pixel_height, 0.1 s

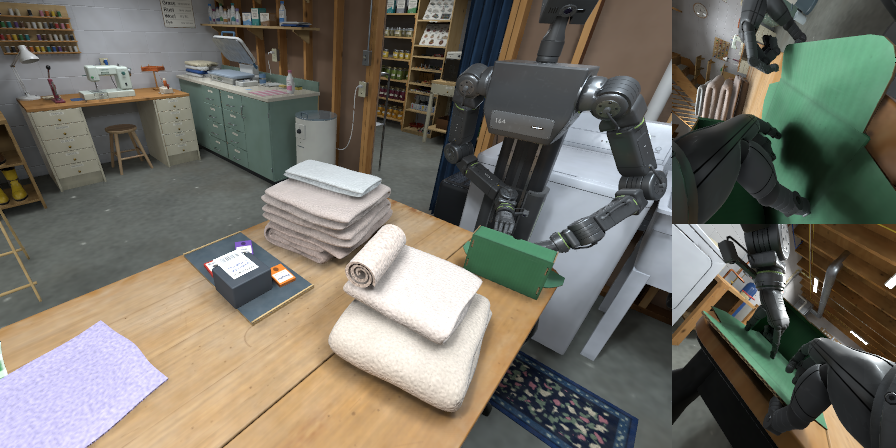R 625 636 979, -21 83 -51, -31 -55 -78, 22, tips 14 15 91, 14 62 91, 5 37 62, -8 34 55, -18 33 50. L 628 644 834, -31 90 -31, 73 2 -68, 57, tips 9 6 103, 13 -89 104, 5 -37 62, -8 -34 56, -18 -33 50. Base. Camera 654, 2 51 86, 100 -3 0

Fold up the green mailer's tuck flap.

R504238038508496496498t499502500i500500501m500500500l500500500 L523271001500501498485t507501500i507513504m500500501r500500500l500500500 B500500500
